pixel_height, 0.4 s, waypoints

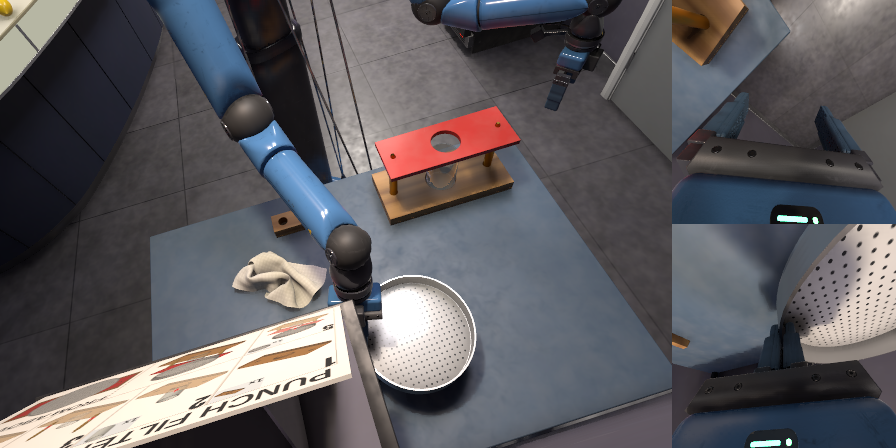R -60 799 233, -1 91 -41, 100 1 1, 7. L 434 714 768, 0 100 0, 59 0 81, 94. Base. Camera 886, -11 84 53, 99 13 0

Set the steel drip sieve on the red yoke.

R358324144500497498493 L560089172 B500500500
